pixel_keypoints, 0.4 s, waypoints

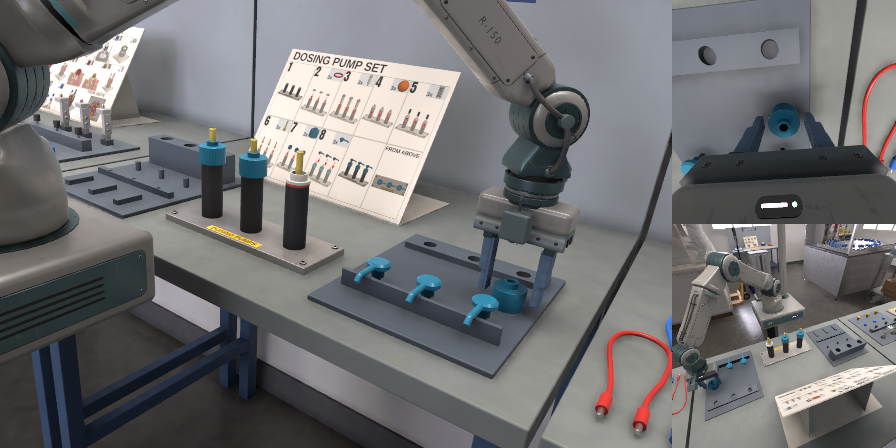R 226 82 709, -8 93 36, 81 27 -52, 57. Base. Camera 339, 8 -93 -36

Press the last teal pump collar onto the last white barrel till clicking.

R690460500654583490692601509 B500500500
